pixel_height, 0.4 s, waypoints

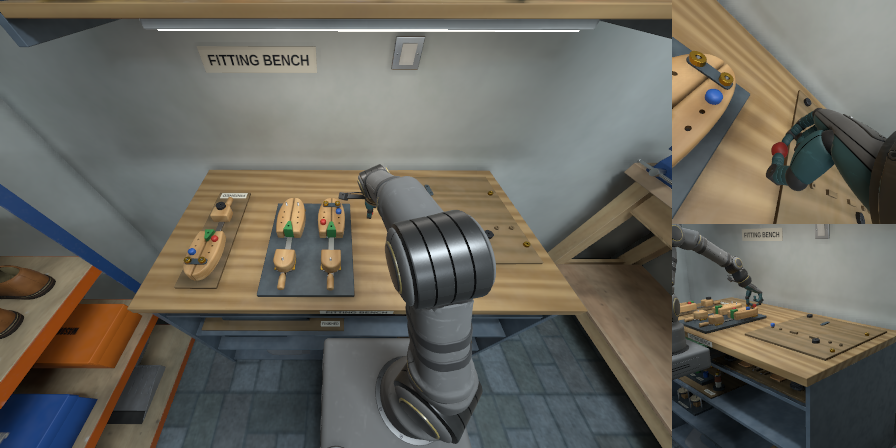R 110 532 501, 2 100 -9, 29 8 95, 8, tips 15 24 90, 15 52 92, 6 38 53. Base. Head 0 49. Camera 622, 0 76 65, 100 0 0

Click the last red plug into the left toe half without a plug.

R319213088504482500492t500506497i501493497m500500500
